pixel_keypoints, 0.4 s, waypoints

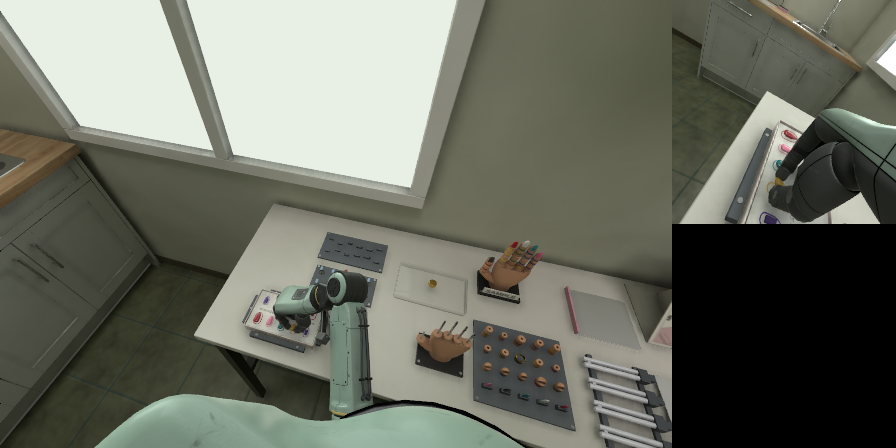R -117 275 820, -9 72 69, -92 -32 21, 1, tips 19 42 149, 21 70 150, 8 53 85, -13 49 76. Base. Head 41 49. Camera 847, 0 -66 -75

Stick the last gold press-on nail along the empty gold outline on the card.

R455616503458653504454650502t500502500i500498499m500500501r500500500 B500500501 E499500
